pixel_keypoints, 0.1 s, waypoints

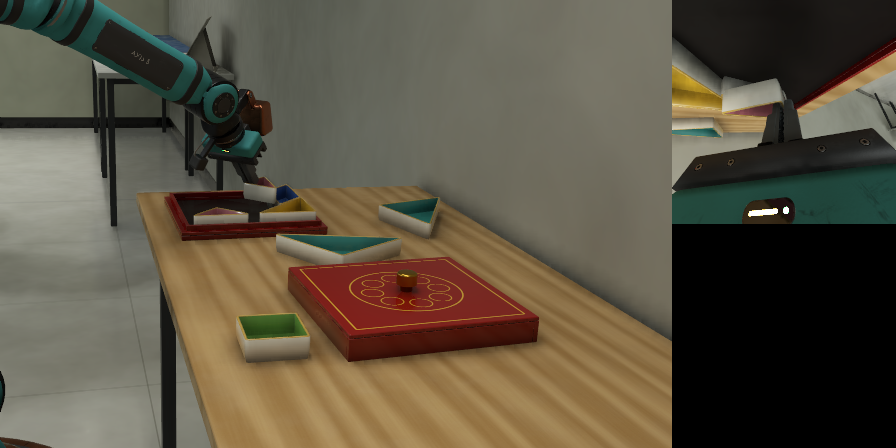R -170 -90 1727, 26 62 74, -88 -16 44, 3. Camera 458, 4 -96 -27

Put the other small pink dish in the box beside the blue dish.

R393375501418437502410436500
